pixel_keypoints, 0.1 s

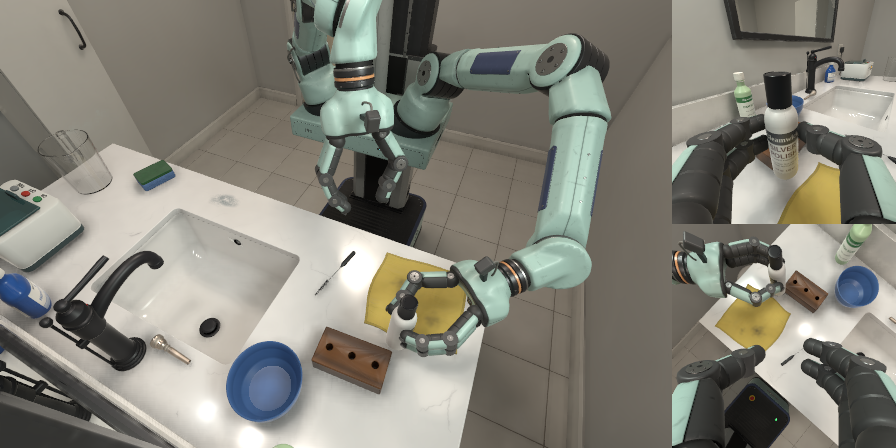R 46 -50 581, 10 87 49, -98 17 -10, 48, tips 0 -36 176, 15 35 178, -15 35 178. L 115 163 560, -93 38 -2, -30 -71 63, 33, tips 0 26 175, 15 -28 177, -15 -29 178. Camera 649, -3 -66 -75

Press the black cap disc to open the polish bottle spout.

R520352500545450500504461499t500500500i500500500m500500500 L618566552553590544561618563t500473489i500522493m500523493
